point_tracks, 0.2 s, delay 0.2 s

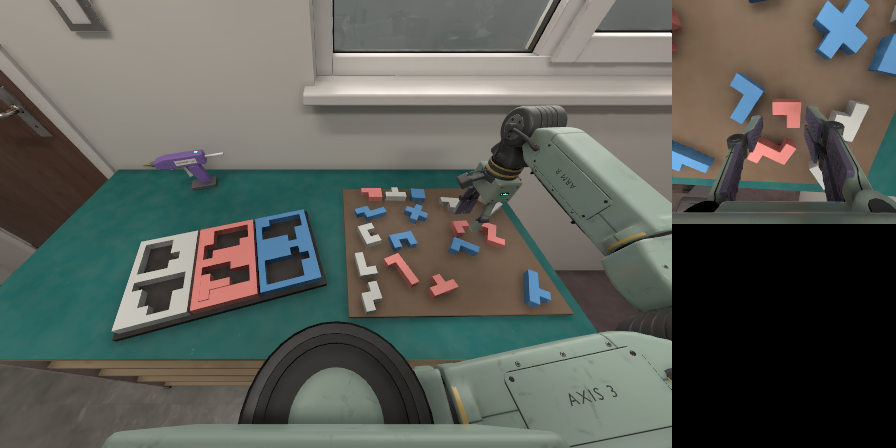R 354 -18 594, 0 64 76, -7 -76 64, 54. Base. Head 0 50. Camera 516, 0 -64 -77
0: (493.0, 180.4, 0.502)
1: (475.0, 226.9, 0.570)
2: (462.4, 206.2, 0.617)
base: (0.000, 0.000, 0.000)
head: (0.001, 0.875)

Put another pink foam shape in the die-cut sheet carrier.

0: (486.9, 186.7, 0.520)
1: (469.8, 230.7, 0.589)
2: (458.3, 210.1, 0.636)
head: (0.003, 0.873)
